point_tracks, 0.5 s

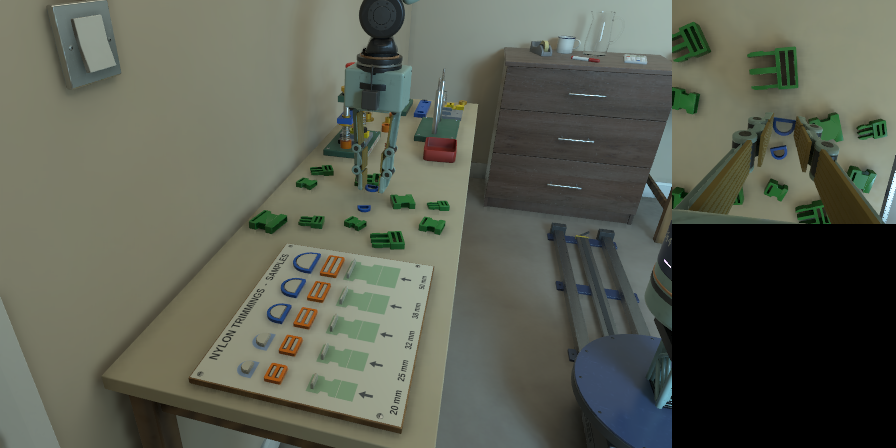R 81 -99 1089, -1 88 48, 94 17 -29, 33. Camera 484, 1 -88 -48
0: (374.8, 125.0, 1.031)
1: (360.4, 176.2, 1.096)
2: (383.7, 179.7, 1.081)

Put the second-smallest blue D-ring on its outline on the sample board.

0: (364.2, 125.4, 0.961)
1: (352.2, 179.4, 1.030)
2: (372.1, 184.7, 1.007)
